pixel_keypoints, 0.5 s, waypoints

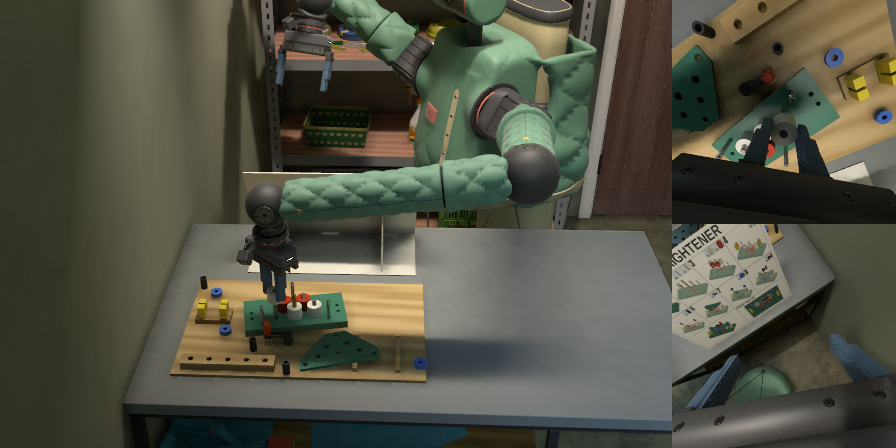R -85 -346 2091, -16 98 14, -91 -20 35, 110. L -128 139 1759, 2 85 53, -70 -36 61, 30. Base. Camera 1140, -2 -85 -53

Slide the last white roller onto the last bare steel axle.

R472216500 L435539507432604506446617508 B500500500
